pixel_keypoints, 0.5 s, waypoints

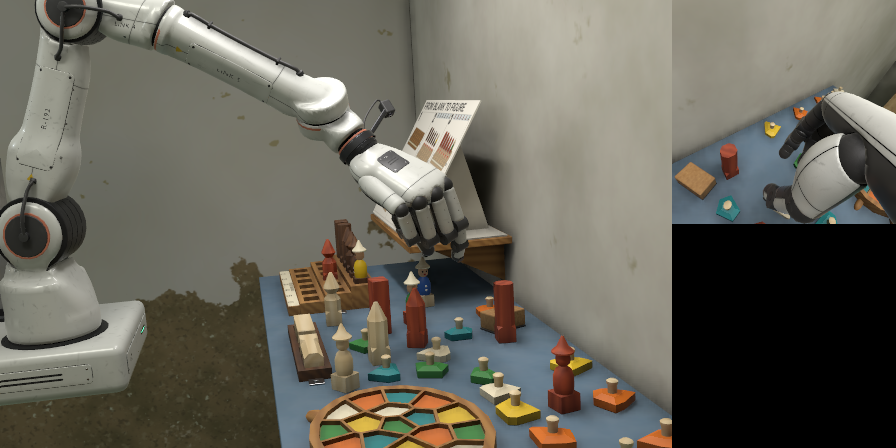R 167 38 1242, 36 85 38, 62 9 -78, 24, tips 22 34 176, 22 99 178, 9 62 105, -14 57 94, -30 56 84. Base. Camera 433, -8 -98 -17

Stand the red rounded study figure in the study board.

R660452336666563347692566352t500500500i500499500m500500500r500500500l500500500 B500500500
